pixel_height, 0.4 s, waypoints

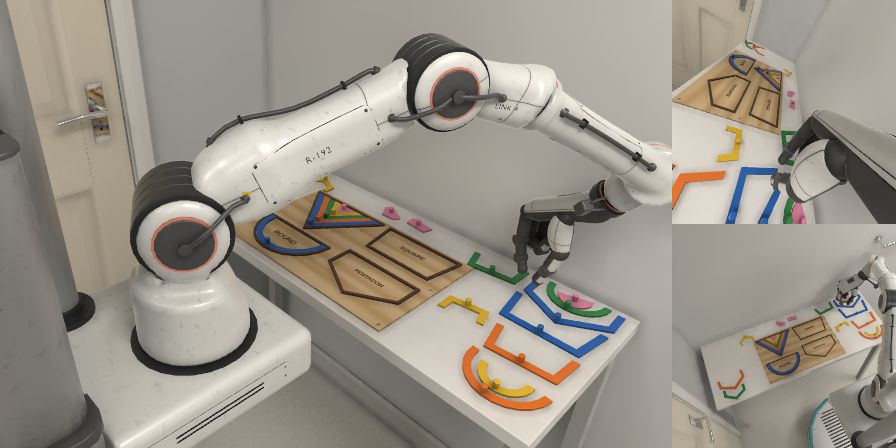R 393 608 886, -10 99 -4, -45 -1 89, 6, tips 21 47 177, 22 86 178, 9 62 105, -15 57 94, -30 55 84. Base. Camera 690, 2 51 86, 100 -3 0

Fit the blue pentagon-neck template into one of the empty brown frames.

R561295058498501502501t500500500i500500500m500500500r500500500l500500500
